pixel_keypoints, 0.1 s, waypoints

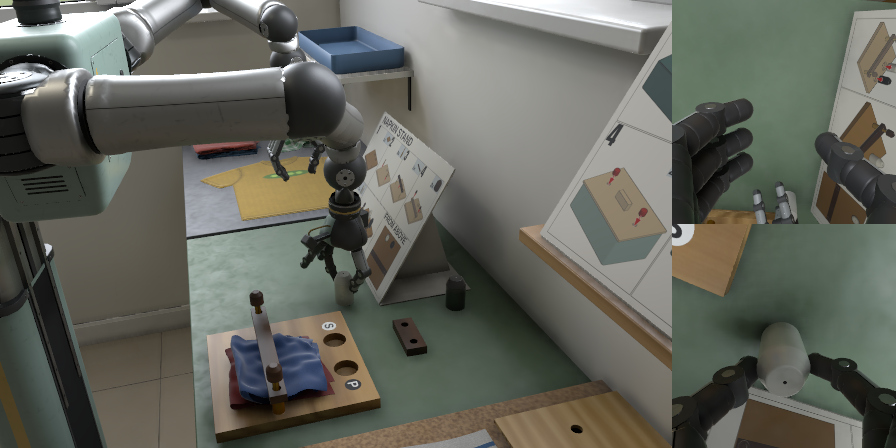R 16 109 1192, 0 88 48, -69 -35 64, 31, tips 0 -26 144, 23 93 137, 0 23 146, -23 93 138. L -86 -124 1364, 5 90 43, 97 -15 19, 46, tips 0 33 145, 23 -31 146, 0 -31 146, -23 -31 147. Base. Camera 662, -6 -90 -43

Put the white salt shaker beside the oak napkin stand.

R508499499513585503500574496t500521493i500495503m500471488r500496502 L456338500473413499447419500t500500500i500501500m500500500r500500500 B501499500
